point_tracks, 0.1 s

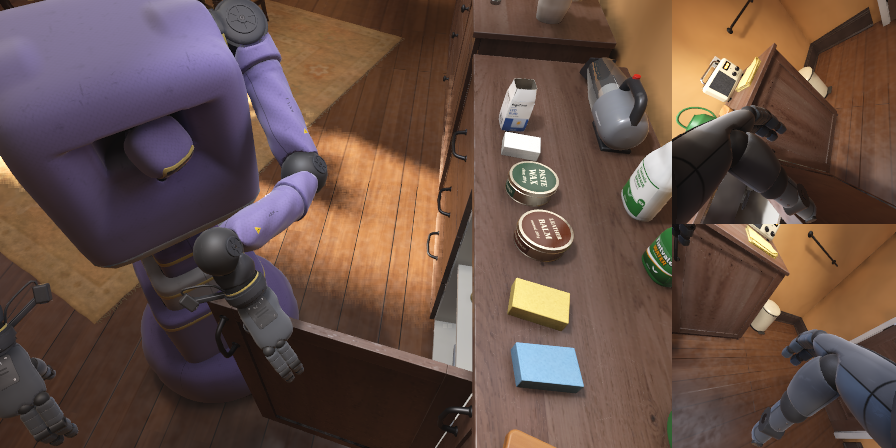R -410 260 627, 1 64 77, 55 64 -54, 83, tips 17 -11 104, 26 92 107, 7 92 107. L -101 207 716, 13 56 82, -62 -60 50, 83, tips 17 11 104, 26 -92 107, 7 -92 107. Camera 1111, -1 -64 -77
0: (4.9, 370.5, 0.535)
1: (47.2, 372.4, 0.655)
2: (61.4, 433.0, 0.600)
3: (0.017, -0.011, 0.104)
4: (0.026, 0.092, 0.107)
5: (0.007, 0.092, 0.107)
10: (254.2, 320.0, 0.618)
11: (258.0, 324.9, 0.742)
12: (292.0, 370.8, 0.690)
13: (0.017, 0.011, 0.104)
14: (0.026, -0.092, 0.107)
15: (0.007, -0.092, 0.107)

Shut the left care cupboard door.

0: (5.1, 370.5, 0.535)
1: (47.3, 372.4, 0.655)
2: (61.4, 433.1, 0.600)
10: (256.7, 333.0, 0.650)
11: (260.0, 335.9, 0.774)
12: (292.0, 380.7, 0.722)
13: (0.017, 0.011, 0.105)
